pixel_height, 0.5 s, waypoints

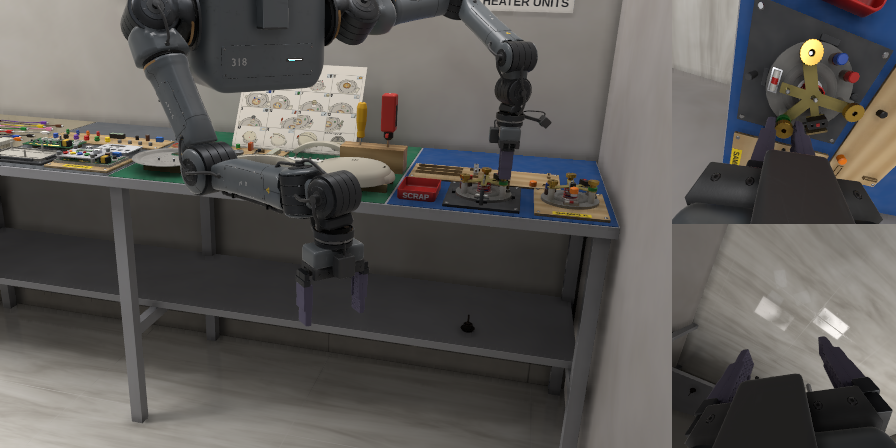R 4 534 1059, 0 100 0, -86 0 -50, 94. L 436 452 1680, 0 100 0, 15 0 99, 25. Base. Camera 531, 1 34 94, 100 -2 0

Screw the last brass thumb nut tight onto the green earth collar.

R331309000 L503172079500636500490 B500500500
